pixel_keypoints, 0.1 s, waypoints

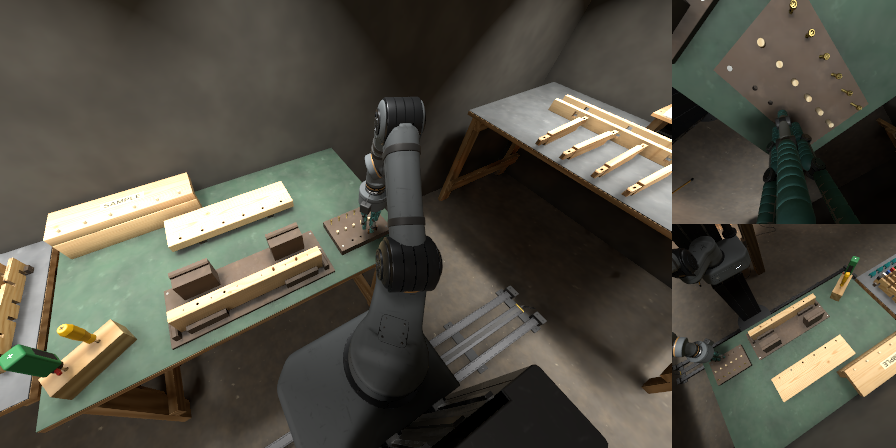R 127 10 1006, 0 63 78, -48 -68 55, 20. Base. Camera 865, 0 -62 -78

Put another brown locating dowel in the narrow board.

R535475516535512514529501514 B500501500
